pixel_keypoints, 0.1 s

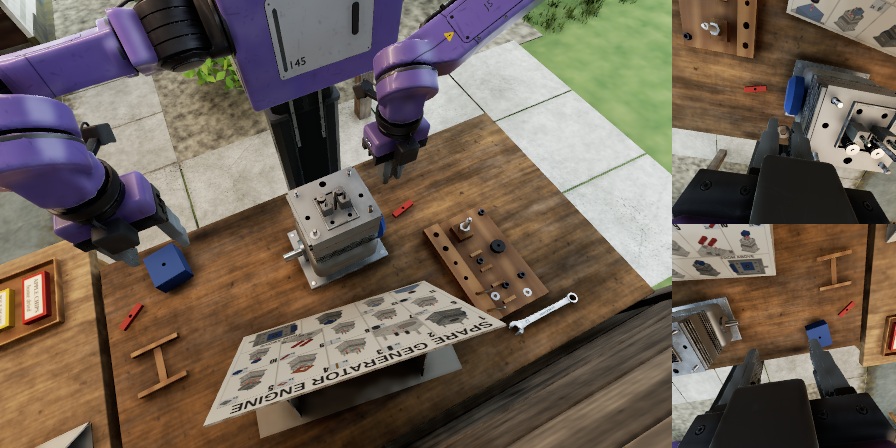R -254 30 462, 4 46 89, -91 39 -16, 60. L 100 -96 612, 4 46 89, -91 39 -16, 16. Base. Camera 1539, -4 -46 -89

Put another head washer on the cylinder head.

R263464500348513500292547500 L525332489515410492530402491 B500500500
